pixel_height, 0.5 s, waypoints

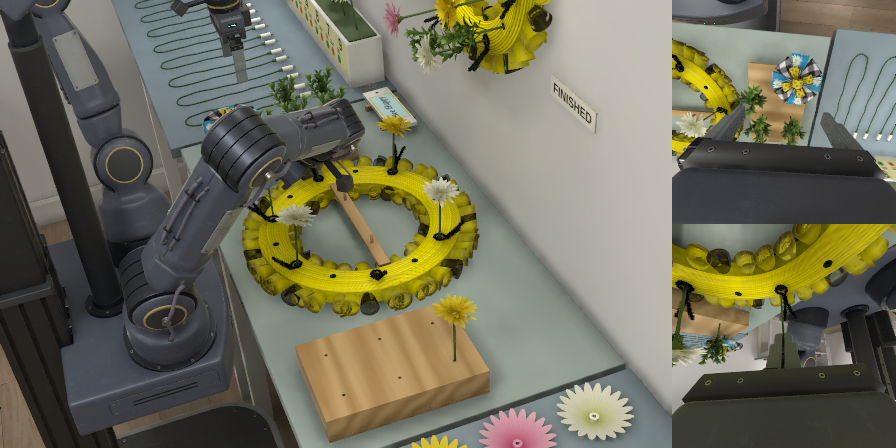R -224 998 1444, -65 68 34, -44 3 -90, 1. L -294 902 1723, 0 100 0, -32 0 95, 110. Base. Camera 1136, -6 61 79, 99 10 0

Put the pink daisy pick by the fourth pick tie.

R270195104500501500499 L233062235500500500500 B500500500
